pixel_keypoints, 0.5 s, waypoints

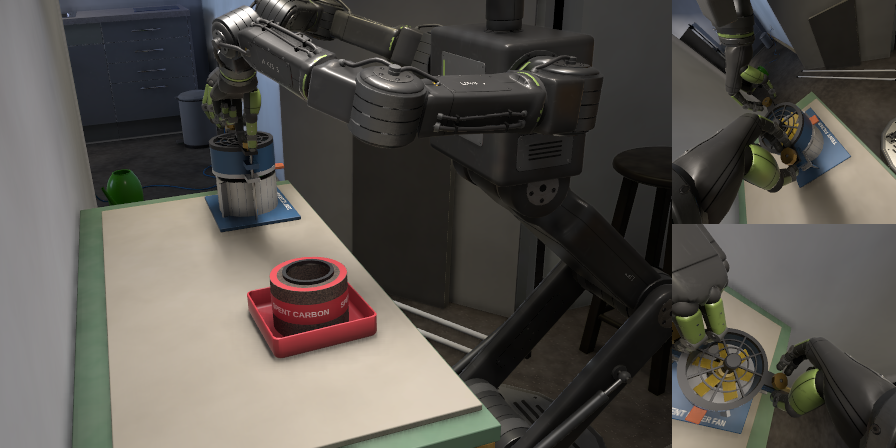R -203 -203 1356, 6 92 39, -98 12 -14, 31, tips 14 24 124, 24 70 125, 6 70 125, -10 40 61, -22 40 55. L -153 -148 1213, 4 92 38, 28 35 -89, 28, tips 17 -25 124, 23 -68 125, 6 -68 125, -9 -40 60, -22 -41 53. Base. Camera 486, -4 -92 -38

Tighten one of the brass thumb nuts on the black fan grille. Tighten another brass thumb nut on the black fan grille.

R389252501404340515389350486t500500500i500500500m500500500r500500504l501498503 L406272500426375511399373491t499501500i500500500m501499500r500500504l500501505 B500500500
